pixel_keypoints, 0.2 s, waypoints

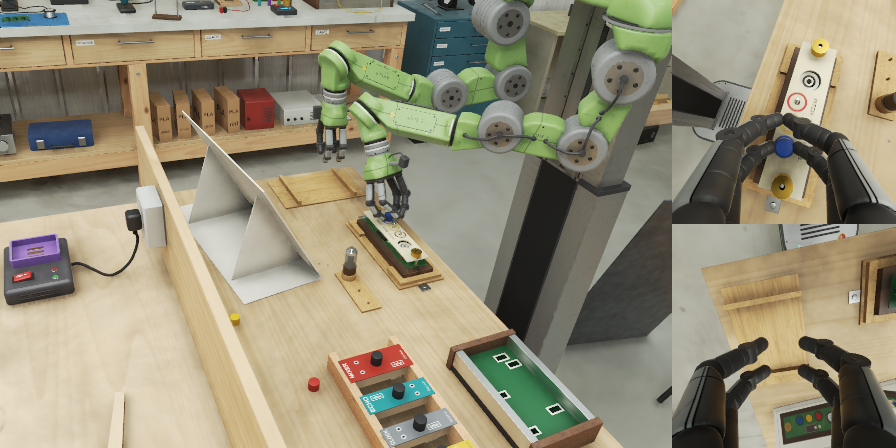R -16 -189 1595, -8 84 54, 28 54 -79, 33, tips 18 -24 146, 18 24 147, -18 24 147, -18 -24 147. L 139 -25 1452, 25 95 16, -77 30 -57, 0, tips 18 5 146, 18 -8 146, -18 -16 146, -18 17 146. Base. Camera 837, 8 -84 -54

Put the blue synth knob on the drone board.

R496331500490388498496399502t500500500i500500501m500500500r500501500 L544412500553485500559482500t500498499i500503498m500505499r500496499 B500500500
